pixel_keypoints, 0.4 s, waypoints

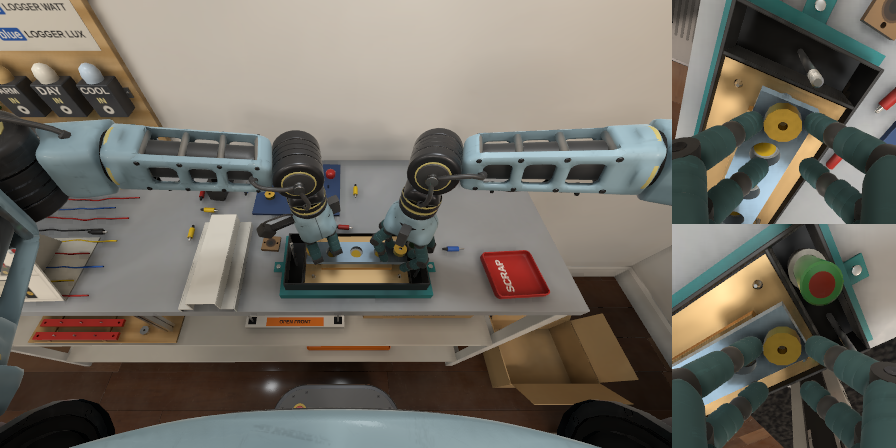R 120 59 536, -5 64 77, 87 41 -28, 28, tips 18 -22 131, 19 22 131, -19 20 131, -19 -20 130. L -30 41 550, 9 53 84, -40 -75 52, 27, tips 18 21 131, 19 -22 131, -19 -19 130, -19 19 130. Base. Head 0 55. Camera 1362, 0 -57 -82

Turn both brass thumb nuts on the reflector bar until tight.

R578483500549540495576551503t500500500i500500500m500501500r500498500 L474477502476513504491541505t500499500i500500499m500497501r500502501 B500500499
